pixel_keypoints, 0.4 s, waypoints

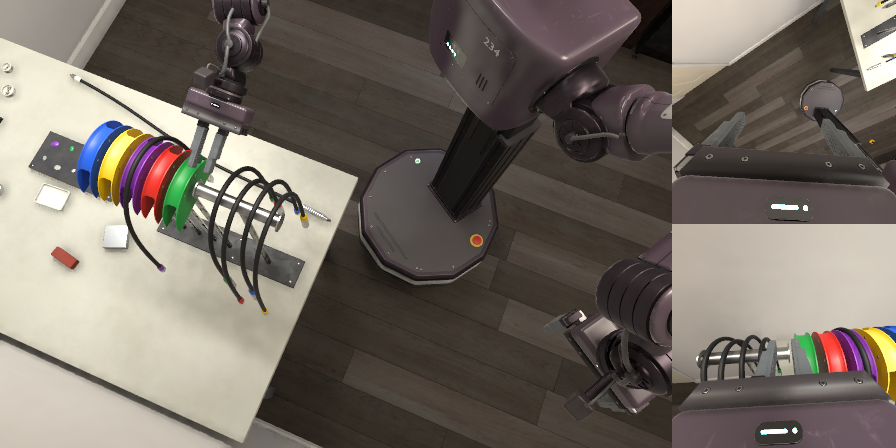R -239 -107 984, -35 92 17, -92 -37 11, 20. L 345 196 784, 0 28 96, -54 -81 24, 110. Base. Camera 2220, 0 -28 -96

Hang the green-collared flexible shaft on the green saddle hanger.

R410327507397428497377416497 L783699500712647500771765500 B500500500
